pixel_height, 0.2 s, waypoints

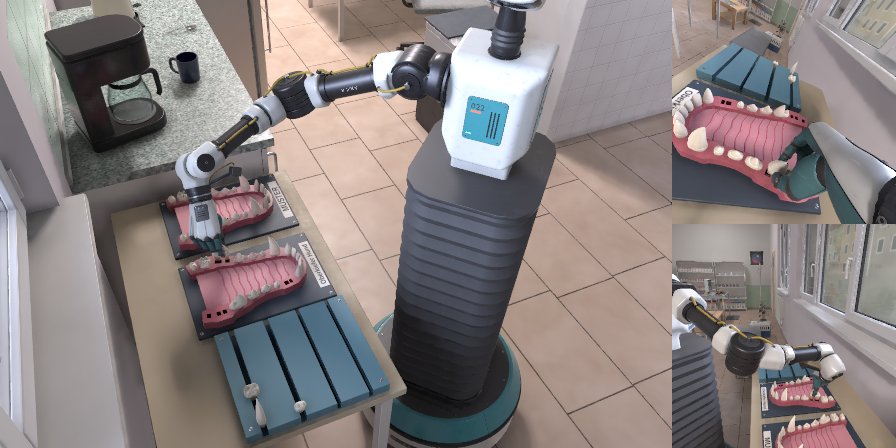R -294 1094 1044, 18 98 0, 12 -2 -99, 6, tips 15 32 124, 15 60 126, 7 45 63, -10 43 56, -22 42 51. Base. Camera 1145, 0 69 72, 100 0 0

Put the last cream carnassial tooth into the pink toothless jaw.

R221249048498501502494t501509497i501490497m500500500r500499501l500500500 B500500500
